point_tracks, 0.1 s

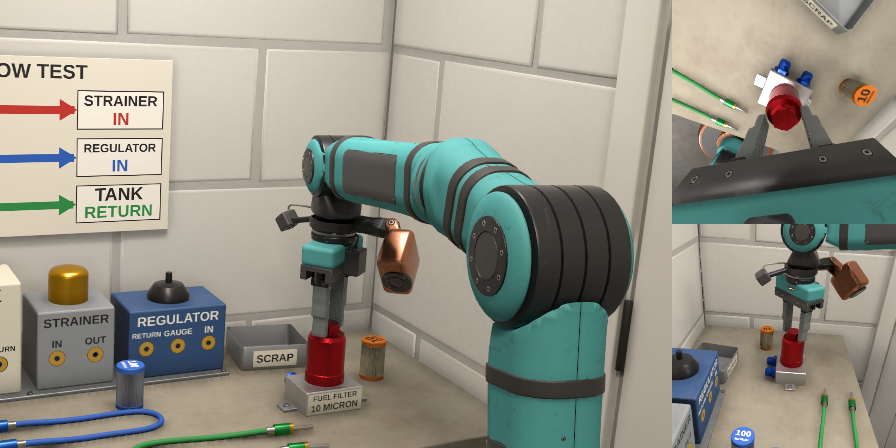R -11 139 1456, -7 97 22, 40 -18 90, 46. Camera 580, 7 -97 -22
0: (332.7, 238.9, 1.429)
1: (317.6, 327.9, 1.426)
2: (336.5, 315.4, 1.485)

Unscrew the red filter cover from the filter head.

0: (332.7, 238.7, 1.429)
1: (316.9, 327.6, 1.426)
2: (337.0, 315.4, 1.485)
